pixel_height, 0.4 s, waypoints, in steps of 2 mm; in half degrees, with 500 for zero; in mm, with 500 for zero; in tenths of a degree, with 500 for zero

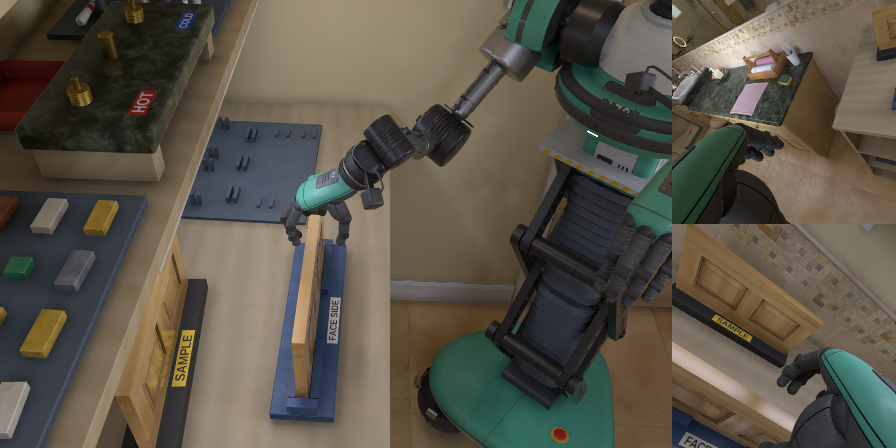R -33 736 744, -2 100 0, -100 -2 9, 58, tips 15 9 124, 24 83 125, 7 82 125, -9 39 63, -21 39 56. L 348 545 510, 0 100 0, 70 0 71, 96, tips 15 12 123, 21 -106 124, 4 -106 125, -13 -107 122, -28 -104 102. Base. Camera 1836, 0 69 73, 100 0 0

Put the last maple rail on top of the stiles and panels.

R341224565500500500505t500498500i500503500m500503500r500501503l500500503 L628259645 B500500500
